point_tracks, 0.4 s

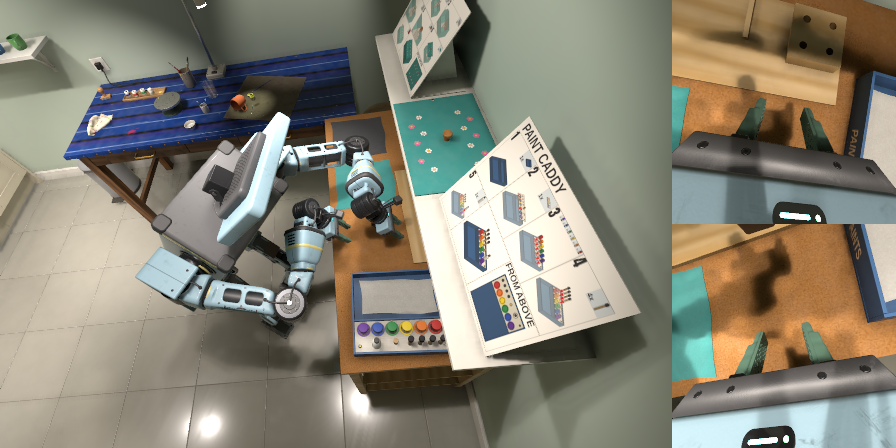R 42 34 1221, 67 38 64, 3 85 -53, 49. L 231 19 1203, 66 38 65, 3 85 -53, 49. Base. Camera 1127, -12 -53 -84
0: (323.8, 219.7, 1.144)
1: (345.8, 224.3, 1.239)
2: (346.7, 240.3, 1.202)
10: (379.2, 215.1, 1.126)
11: (399.4, 236.3, 1.185)
12: (396.8, 220.2, 1.222)
base: (0.000, 0.000, 0.000)

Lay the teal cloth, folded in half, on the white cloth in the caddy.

0: (323.8, 219.3, 1.145)
1: (345.8, 224.0, 1.240)
2: (346.7, 240.0, 1.203)
10: (379.2, 214.7, 1.127)
11: (399.3, 236.0, 1.186)
12: (396.8, 219.9, 1.223)
base: (-0.020, 0.032, 0.000)
